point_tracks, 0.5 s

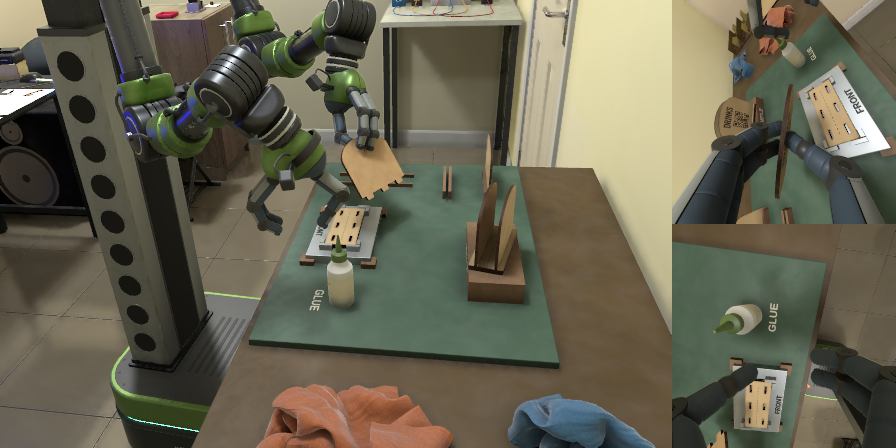R -53 6 892, 5 87 50, -100 7 -1, 51, tips 0 -34 131, 12 33 132, -12 33 132. L 44 -140 1048, 27 89 -36, -57 45 68, 0, tips 0 8 145, 12 -7 146, -12 -7 147. Base. Camera 561, -5 -87 -49
0: (292.0, 152.3, 0.832)
1: (322.9, 225.3, 0.892)
2: (275.6, 228.4, 0.891)
3: (0.000, -0.034, 0.131)
4: (0.012, 0.033, 0.132)
5: (-0.012, 0.033, 0.132)
10: (341.6, 87.6, 1.092)
11: (356.9, 146.1, 1.055)
12: (363.8, 139.9, 1.042)
13: (0.000, 0.008, 0.145)
14: (0.012, -0.007, 0.146)
15: (-0.012, -0.007, 0.147)
base: (0.000, 0.000, 0.000)

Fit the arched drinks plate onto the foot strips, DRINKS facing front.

0: (291.9, 152.2, 0.832)
1: (322.8, 225.2, 0.892)
2: (275.5, 228.3, 0.891)
4: (0.012, 0.033, 0.133)
5: (-0.012, 0.034, 0.132)
10: (327.0, 96.4, 1.011)
11: (330.7, 167.8, 1.019)
12: (342.1, 166.1, 1.014)
13: (0.000, -0.016, 0.131)
14: (0.012, 0.012, 0.136)
15: (-0.012, 0.014, 0.135)
